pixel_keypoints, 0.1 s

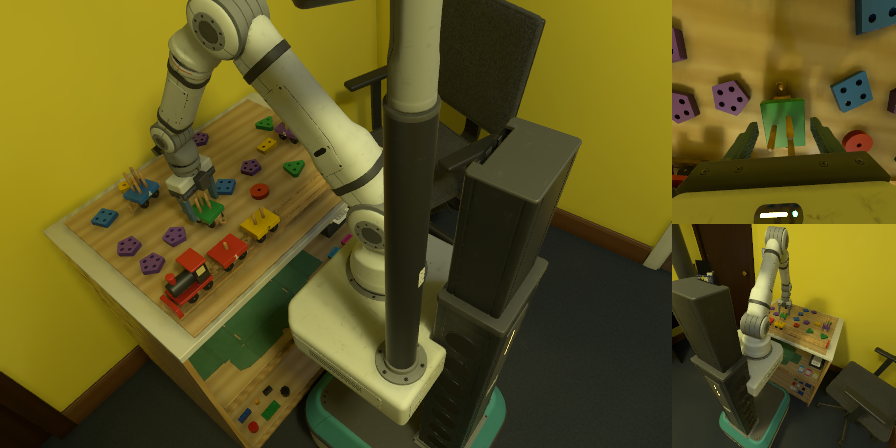R -330 -46 1151, 8 67 74, 47 -68 56, 74. Base. Camera 1620, -9 -66 -74

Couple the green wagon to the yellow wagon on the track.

R353421506356494506380456506 B500500500
